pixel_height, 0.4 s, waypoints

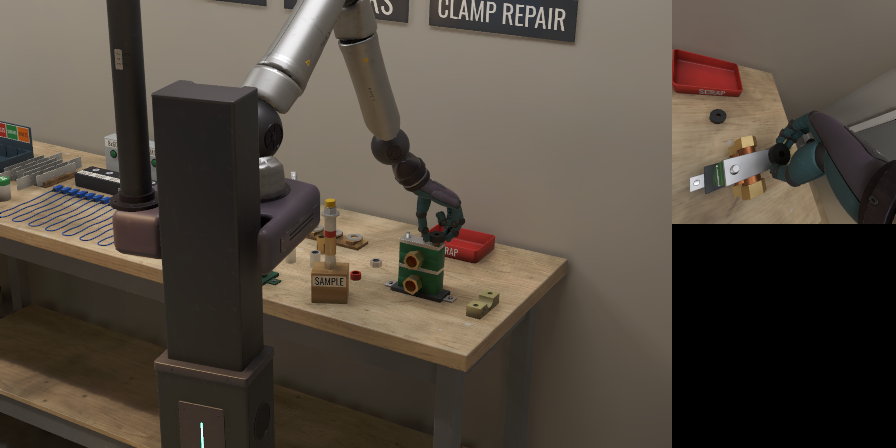R 214 826 2031, 0 100 0, 96 0 28, 29, tips 15 23 125, 24 68 126, 6 68 127, -10 40 66, -22 39 60. Base. Camera 969, 0 37 93, 100 0 0

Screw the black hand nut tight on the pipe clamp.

R436234142500516500481t505542481i497479492m499479489r500500498l501500498 B500500500
